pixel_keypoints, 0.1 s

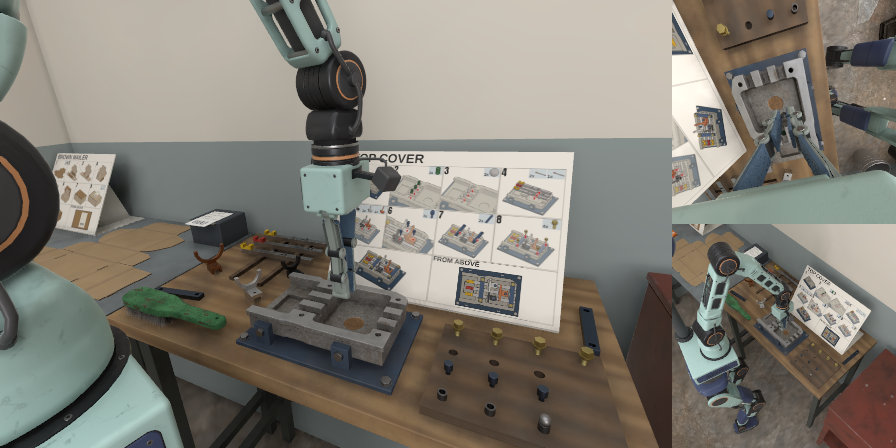R 12 88 516, 7 94 33, -45 33 -83, 11. Base. Camera 360, -6 -94 -34

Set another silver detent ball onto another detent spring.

R481469561490569553483581563 B500500500
